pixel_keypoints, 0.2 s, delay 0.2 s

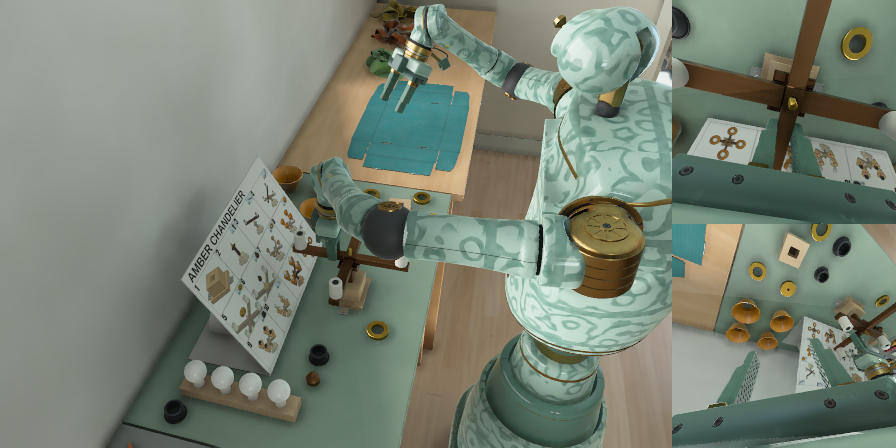R 143 -309 1455, -40 82 41, 45 57 -69, 62. L -5 64 1323, 2 76 65, -26 64 -73, 17. Base. Camera 1047, -3 -76 -66

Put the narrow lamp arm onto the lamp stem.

R577250500 L496481499496546504498537495
